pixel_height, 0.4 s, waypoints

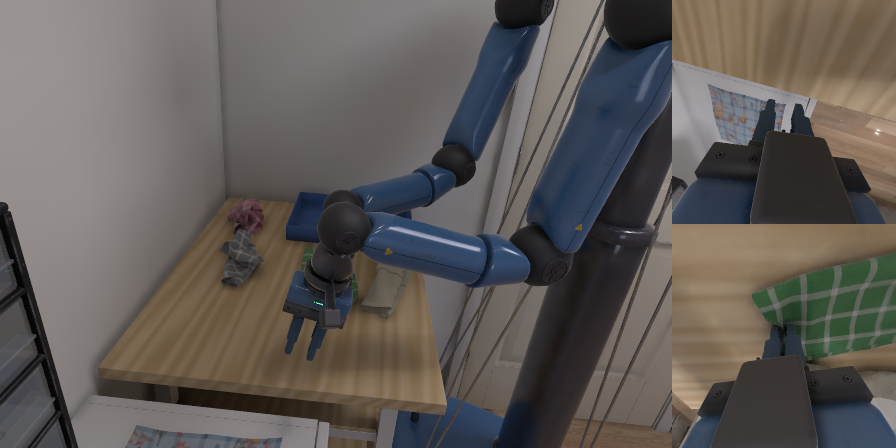R 35 569 776, 0 100 3, -8 -3 100, 10. L -24 496 555, -24 97 0, 97 24 -8, 26. Base. Camera 583, 3 44 90, 100 -6 0

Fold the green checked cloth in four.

R334302011501500500496 L300345087 B500500500
